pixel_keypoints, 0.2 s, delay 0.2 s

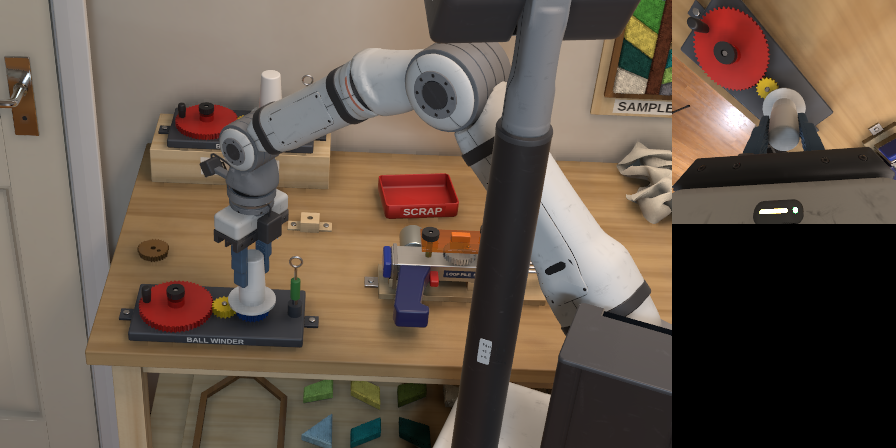R -125 70 1663, -4 82 57, 62 -42 66, 37. Camera 1111, 4 -82 -57

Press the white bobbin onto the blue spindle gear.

R415465499401581496431550501
